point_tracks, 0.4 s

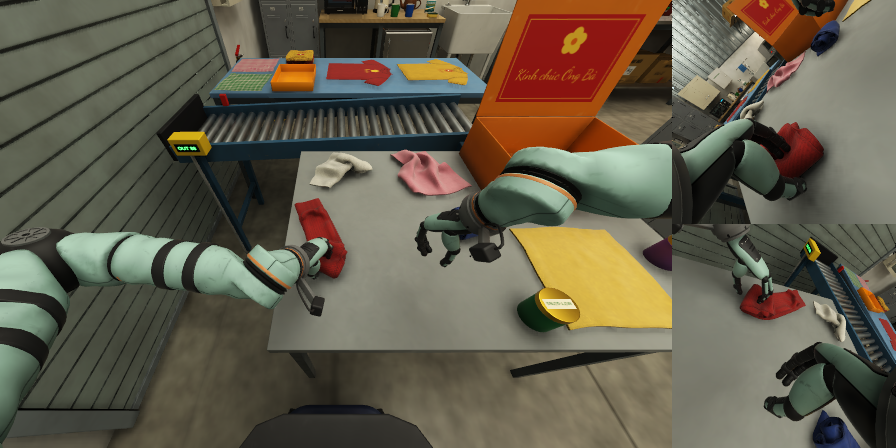R 185 59 423, 14 78 61, -55 -45 70, 26, tips 12 20 104, 17 59 105, 3 59 105. L -33 91 508, 8 51 86, -43 79 -43, 38, tips 12 -14 104, 18 -64 105, 3 -65 105. Base. Head 0 36. Camera 474, 0 -64 -77
0: (443.2, 200.7, 0.350)
1: (444.5, 261.5, 0.407)
2: (423.5, 248.2, 0.439)
3: (0.012, 0.020, 0.104)
4: (0.017, 0.059, 0.105)
5: (0.003, 0.059, 0.105)
10: (311.3, 239.7, 0.405)
11: (314.2, 274.8, 0.496)
12: (326.0, 252.5, 0.521)
13: (0.012, -0.014, 0.104)
14: (0.018, -0.064, 0.105)
15: (0.003, -0.065, 0.105)
base: (0.000, 0.000, 0.000)
head: (0.001, 0.621)

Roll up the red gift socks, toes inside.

0: (443.2, 200.7, 0.350)
1: (444.6, 261.5, 0.407)
2: (423.5, 248.2, 0.439)
3: (0.012, 0.020, 0.105)
5: (0.004, 0.059, 0.105)
10: (311.7, 240.2, 0.408)
11: (314.5, 275.0, 0.499)
12: (326.3, 252.8, 0.524)
15: (0.003, -0.065, 0.106)
